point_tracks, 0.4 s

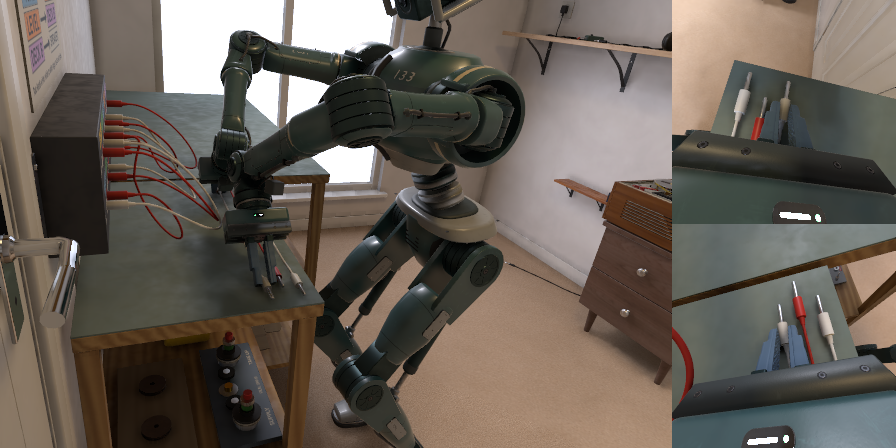R -287 -89 1181, -33 35 87, 92 -6 38, 13. L -122 93 822, 19 93 -30, -92 7 -39, 13. Base. Camera 448, 11 -91 -41
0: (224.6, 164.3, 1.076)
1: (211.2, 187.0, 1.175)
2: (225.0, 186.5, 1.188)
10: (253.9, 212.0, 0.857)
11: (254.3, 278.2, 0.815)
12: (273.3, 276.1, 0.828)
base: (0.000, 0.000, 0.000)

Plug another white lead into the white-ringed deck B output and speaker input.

0: (224.7, 162.4, 1.075)
1: (213.8, 185.2, 1.176)
2: (222.2, 184.9, 1.183)
10: (254.0, 209.7, 0.854)
11: (257.8, 275.8, 0.815)
12: (269.5, 274.5, 0.823)
